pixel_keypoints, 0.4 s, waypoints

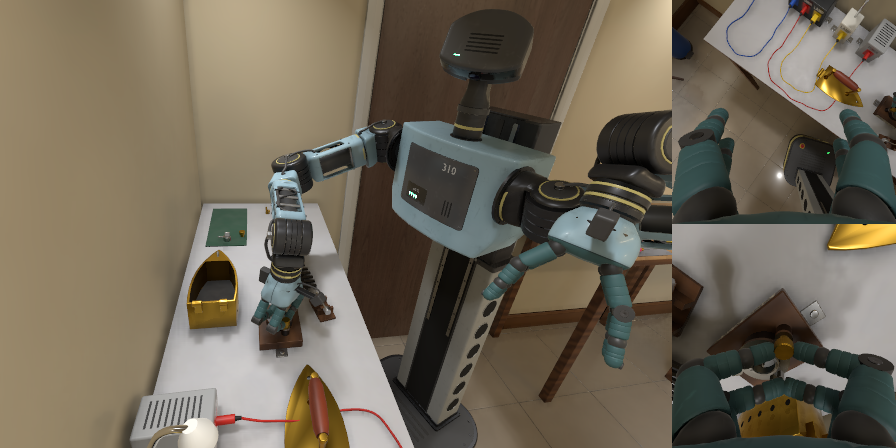R -126 210 752, -21 84 49, -40 39 -83, 11, tips 19 -13 109, 19 14 109, -19 5 105, -19 -5 105. L 251 111 416, -40 91 14, -73 -41 55, 112, tips 19 66 131, 19 -66 131, -19 -66 131, -19 66 131. Base. Camera 583, 10 -88 -46

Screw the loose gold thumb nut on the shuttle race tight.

R451580504454640499445640531t500510493i500484488m500494495r500506495 L762502500 B500500500
